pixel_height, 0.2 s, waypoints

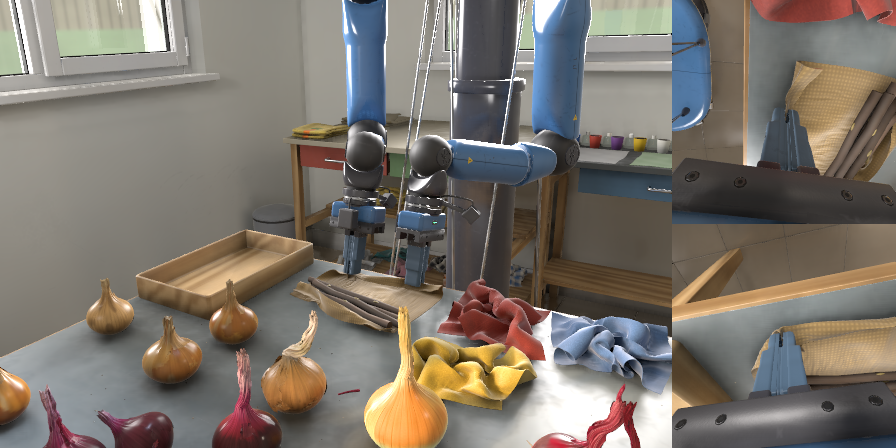R 17 431 1049, -14 97 -19, 83 1 -56, 2. L 129 430 983, -14 97 -19, -59 -24 -77, 2. Base. Camera 452, -1 31 95, 100 3 0

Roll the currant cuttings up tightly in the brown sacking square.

R352266021500500500533 L414277022500500500523 B500500500
